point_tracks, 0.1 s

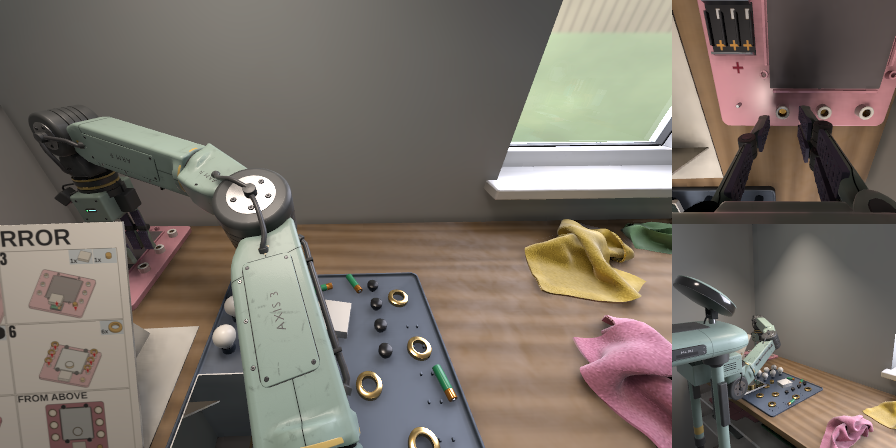R -426 52 572, 0 83 56, -2 -56 83, 36. Base. Camera 443, 0 -83 -56
0: (107.1, 197.9, 0.504)
1: (125.8, 256.4, 0.548)
2: (141.7, 239.4, 0.595)
base: (0.000, 0.000, 0.000)

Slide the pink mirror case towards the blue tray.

0: (108.0, 199.9, 0.506)
1: (126.5, 258.0, 0.550)
2: (142.4, 241.0, 0.597)
